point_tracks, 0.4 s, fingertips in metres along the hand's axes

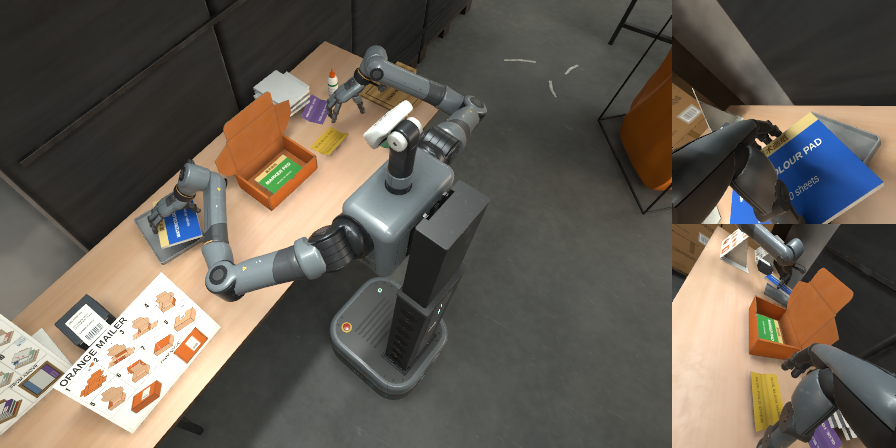R 41 -393 1612, 4 52 85, -97 24 -10, 94, tips 16 -9 123, 29 102 125, 6 102 124, -18 102 121. L -525 -23 1489, -1 51 86, 94 -30 18, 96, tips 17 24 117, 30 -118 116, 6 -118 117, -19 -119 114. Base. Camera 2237, -4 -51 -86
0: (345.7, 86.5, 1.509)
1: (361.8, 109.4, 1.617)
2: (331.0, 116.3, 1.606)
3 thumb: (0.016, -0.009, 0.123)
4 index: (0.029, 0.102, 0.125)
5 middle: (0.006, 0.102, 0.124)
6 ring: (-0.018, 0.102, 0.121)
10: (164.1, 195.6, 1.386)
11: (193.1, 210.9, 1.500)
12: (157.8, 221.2, 1.479)
13 thumb: (0.017, 0.024, 0.117)
14 index: (0.030, -0.118, 0.116)
15 middle: (0.006, -0.118, 0.117)
16 ring: (-0.019, -0.119, 0.114)
base: (0.000, 0.000, 0.000)

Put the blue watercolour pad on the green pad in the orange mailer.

0: (345.9, 86.6, 1.509)
1: (362.0, 109.4, 1.617)
2: (331.2, 116.3, 1.606)
3 thumb: (0.016, -0.009, 0.124)
4 index: (0.028, 0.102, 0.125)
6 ring: (-0.017, 0.102, 0.121)
10: (181.7, 195.9, 1.367)
11: (209.3, 215.2, 1.475)
12: (173.1, 216.5, 1.468)
13 thumb: (0.018, 0.000, 0.125)
14 index: (0.030, -0.104, 0.121)
15 middle: (0.006, -0.110, 0.119)
16 ring: (-0.020, -0.115, 0.115)
